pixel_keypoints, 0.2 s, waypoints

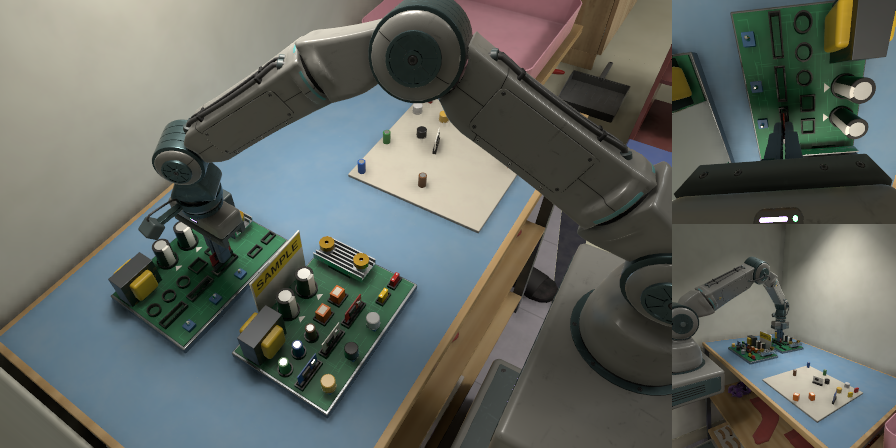R -192 48 922, 7 65 76, -80 -42 42, 3. Base. Camera 774, -6 -65 -76

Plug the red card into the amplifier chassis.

R368472505390547506382540504 B500500500
